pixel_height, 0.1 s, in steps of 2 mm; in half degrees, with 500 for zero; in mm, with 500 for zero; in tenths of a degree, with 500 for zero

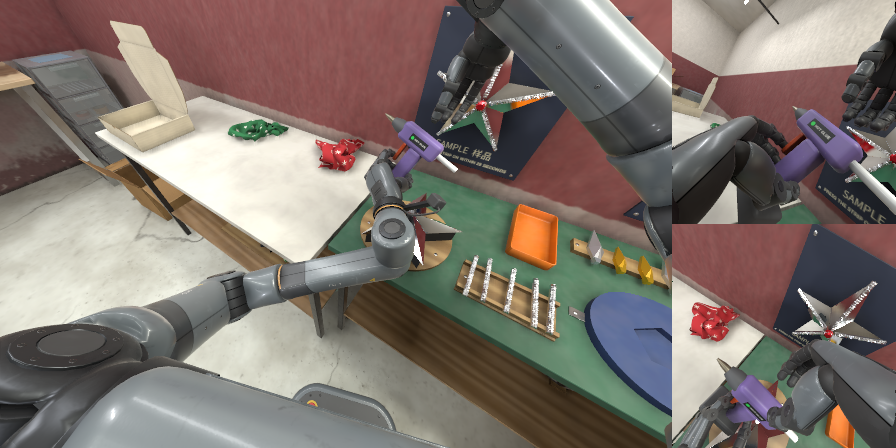R 212 192 472, -29 95 -12, 50 26 83, 39, tips 17 19 124, 26 74 125, 6 75 125, -15 75 121. L 154 316 455, 58 29 76, 65 40 -65, 39, tips 16 -21 124, 27 -88 125, 6 -67 125, -15 -70 121. Base. Camera 1347, 0 75 66, 100 0 0

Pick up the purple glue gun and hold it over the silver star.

R439112578500500500482t500507500i499491500m500491500r501492500 L389163520485505494485t502487498i500506500m500506498r500500500 B500500500
